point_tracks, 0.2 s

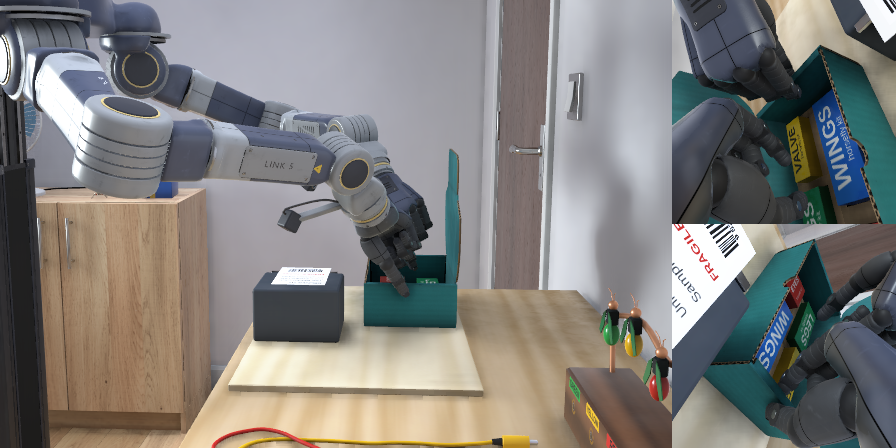R 97 91 1171, 47 88 11, 6 -16 99, 0, tips 15 38 124, 16 56 125, 7 45 62, -10 43 56, -22 42 51. L 115 57 1269, 40 90 18, -16 -13 98, 14, tips 15 -26 124, 15 -67 125, 6 -44 74, -10 -40 66, -21 -39 59. Base. Camera 347, 0 -99 -16
0: (363.3, 213.5, 1.158)
1: (401.5, 287.1, 1.161)
2: (401.2, 283.9, 1.181)
3: (0.015, 0.038, 0.124)
4: (0.016, 0.056, 0.125)
5: (0.007, 0.045, 0.062)
6: (-0.010, 0.043, 0.056)
7: (-0.022, 0.042, 0.051)
10: (377.8, 190.2, 1.247)
11: (404.6, 256.9, 1.286)
12: (410.0, 260.6, 1.252)
13: (0.015, -0.026, 0.124)
14: (0.015, -0.067, 0.125)
15: (0.006, -0.044, 0.074)
16: (-0.010, -0.040, 0.066)
17: (-0.021, -0.039, 0.059)
base: (0.000, 0.000, 0.000)

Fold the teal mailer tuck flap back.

0: (363.3, 213.7, 1.158)
1: (401.5, 287.3, 1.161)
2: (401.2, 284.1, 1.181)
3: (0.018, 0.068, 0.110)
4: (0.022, 0.028, 0.110)
5: (0.006, 0.045, 0.062)
7: (-0.021, 0.042, 0.051)
10: (373.2, 175.5, 1.248)
11: (398.0, 243.0, 1.289)
12: (406.2, 245.3, 1.256)
14: (0.014, -0.068, 0.125)
15: (0.006, -0.044, 0.075)
16: (-0.010, -0.040, 0.067)
